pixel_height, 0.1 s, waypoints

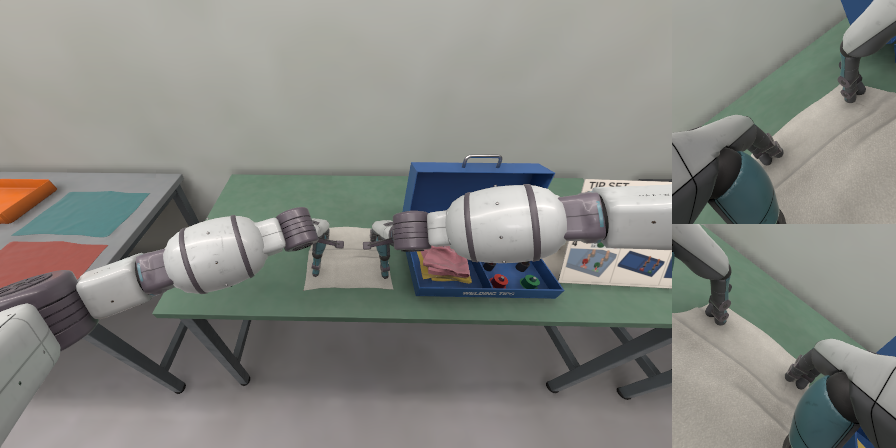R 139 627 513, 1 100 1, -9 -1 100, 119, tips 21 -14 152, 30 130 153, 6 130 155. L -51 628 521, 0 100 2, -14 2 -99, 119, tips 22 14 152, 30 -130 154, 6 -130 155. Base. Head 0 44. Camera 646, 0 69 72, 100 0 0

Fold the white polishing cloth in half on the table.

R379251029498500500500t500500501i500501500m500498501 L319249029499502500500t499500500i500499500m500501501 B501500500 E497500
